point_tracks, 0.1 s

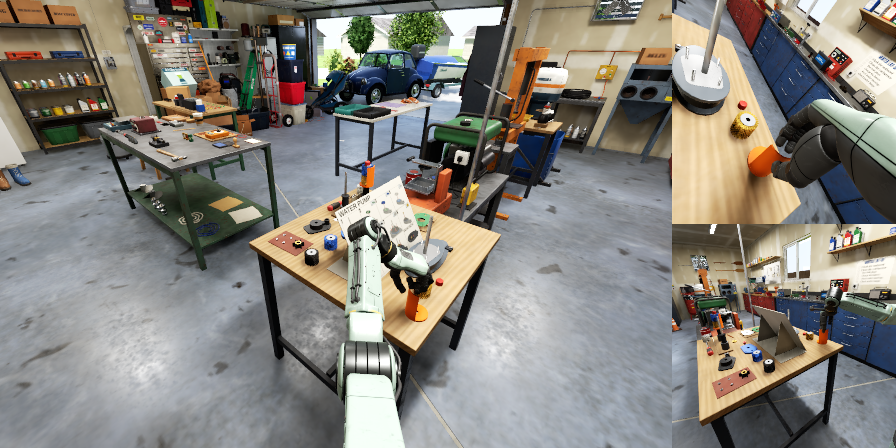R 222 192 893, 12 85 52, 99 -12 -4, 24, tips 20 36 148, 31 79 149, 8 79 149, -14 48 79. Base. Head 36 31. Camera 1540, 0 -85 -52
0: (409.0, 255.2, 0.831)
1: (401.3, 287.3, 0.894)
2: (415.9, 285.7, 0.892)
3: (0.020, 0.036, 0.148)
4: (0.031, 0.079, 0.149)
5: (0.008, 0.079, 0.149)
6: (-0.014, 0.048, 0.079)
base: (0.000, 0.000, 0.000)
head: (0.620, 0.545)

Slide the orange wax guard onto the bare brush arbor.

0: (408.6, 257.5, 0.835)
1: (402.8, 289.1, 0.898)
2: (413.8, 287.9, 0.897)
3: (0.021, 0.045, 0.146)
4: (0.030, 0.075, 0.149)
5: (0.008, 0.075, 0.148)
6: (-0.013, 0.048, 0.076)
